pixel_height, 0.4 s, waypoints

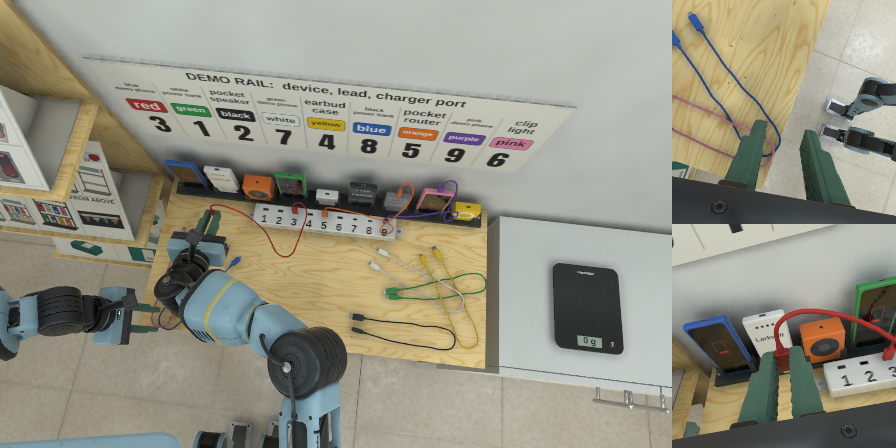R -278 915 305, 10 44 89, 99 0 -11, 11. L -404 965 85, 41 91 1, 2 0 -100, 30. Base. Camera 1123, 0 95 30, 100 0 0

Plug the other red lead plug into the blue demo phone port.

R211215207500500500489 L151318158500500500500 B518555497
